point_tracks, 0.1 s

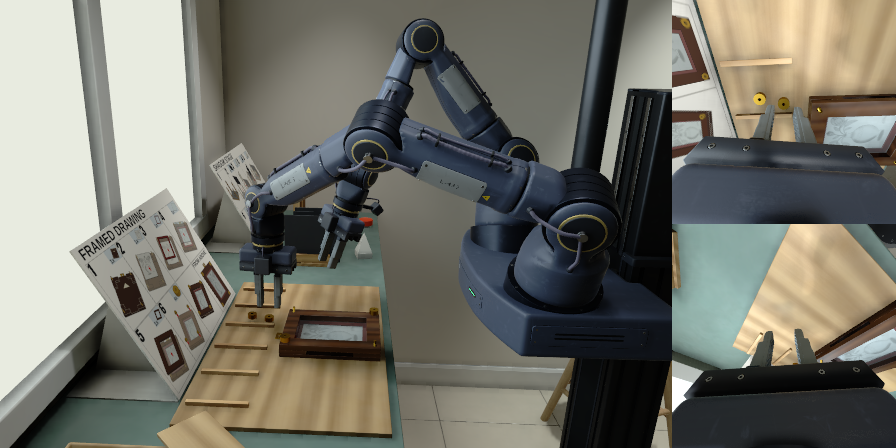R -19 84 1238, -32 91 25, 56 40 -72, 30. L -143 164 1121, -2 96 29, 98 7 -16, 27. Base. Camera 549, 2 -96 -30
0: (343.5, 212.1, 1.207)
1: (321.3, 254.0, 1.256)
2: (332.9, 263.5, 1.220)
10: (267.0, 246.8, 1.085)
11: (278.6, 300.6, 1.117)
12: (257.6, 298.6, 1.124)
base: (0.000, 0.000, 0.000)

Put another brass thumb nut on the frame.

0: (343.6, 212.1, 1.208)
1: (321.3, 253.9, 1.256)
2: (332.9, 263.4, 1.220)
10: (266.9, 250.1, 1.088)
11: (278.5, 303.9, 1.119)
12: (257.6, 301.6, 1.127)
base: (0.000, 0.000, -0.001)
